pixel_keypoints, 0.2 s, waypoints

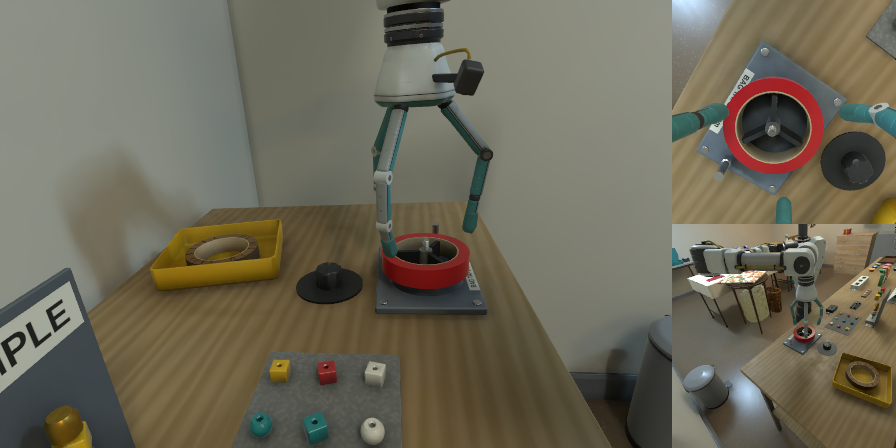R 95 3 485, 8 93 37, -100 5 9, 113, tips 0 -63 199, 54 32 200, -54 31 200. Base. Camera 270, -8 -93 -37

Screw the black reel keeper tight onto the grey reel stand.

R525343504587490496476495510t500500500i500500500m500500500 B500500500
